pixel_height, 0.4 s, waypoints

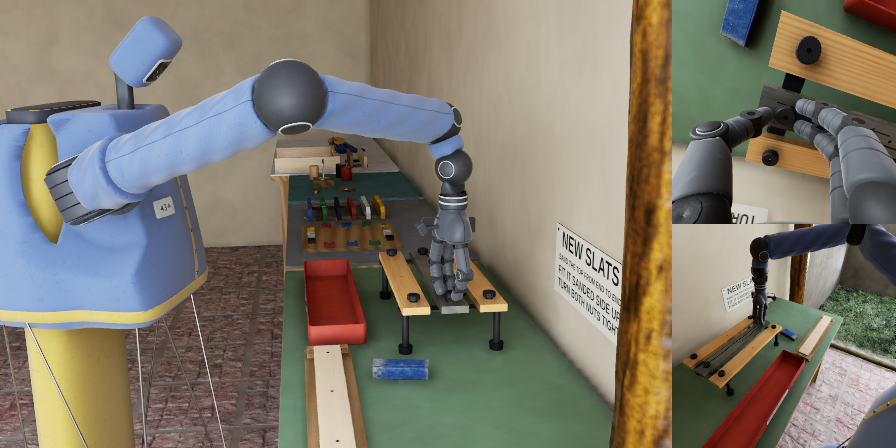R 235 507 1531, 0 100 1, -29 -1 96, 28, tips 0 -26 176, 15 25 178, -15 25 178. Base. Camera 650, -1 23 97, 100 3 0

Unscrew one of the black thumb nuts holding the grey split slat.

R451287143500587500500t500500500i500500500m500499500 B500500500
